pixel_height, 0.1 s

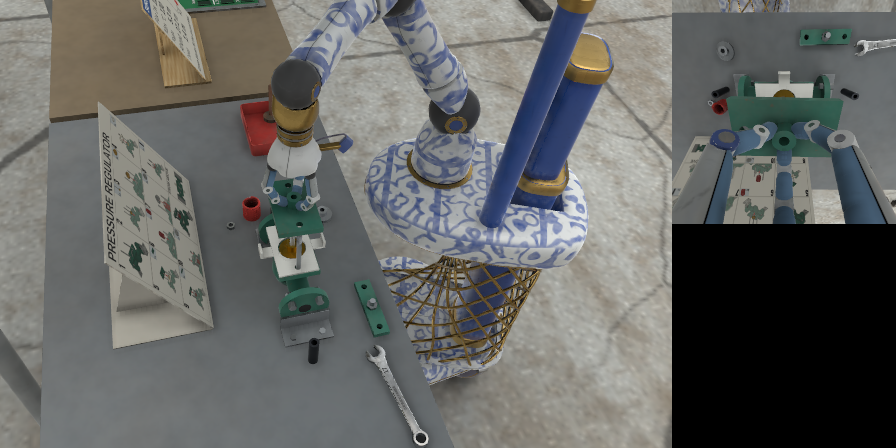R -24 804 752, 0 100 0, -24 0 -97, 19, tips 0 -17 146, 15 9 146, -16 9 146. Base. Camera 1063, 5 76 65, 100 -7 0

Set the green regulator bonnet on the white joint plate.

R293198255499500501485t500523487i474484481m527484481 B500500500
